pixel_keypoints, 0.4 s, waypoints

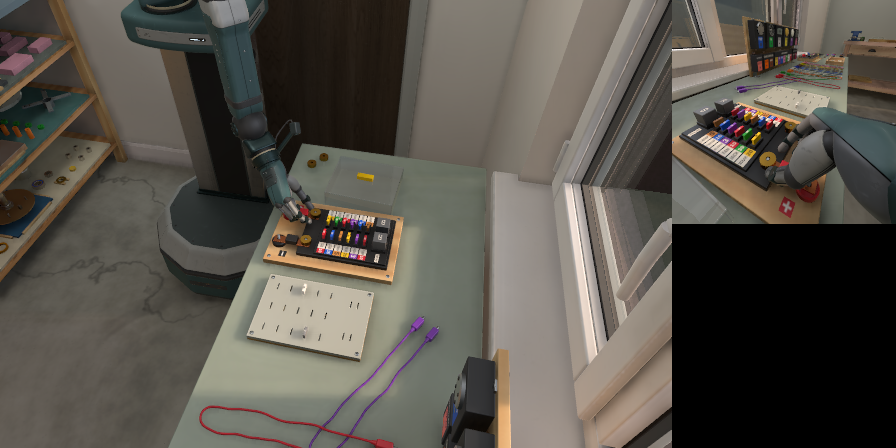R -64 -24 1105, 62 58 53, -10 73 -67, 16, tips 15 24 125, 15 66 125, 6 43 74. Base. Camera 1533, -1 -68 -73

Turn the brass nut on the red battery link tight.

R446426508481467508481481512t501507499i500500500m500500500 B500500500
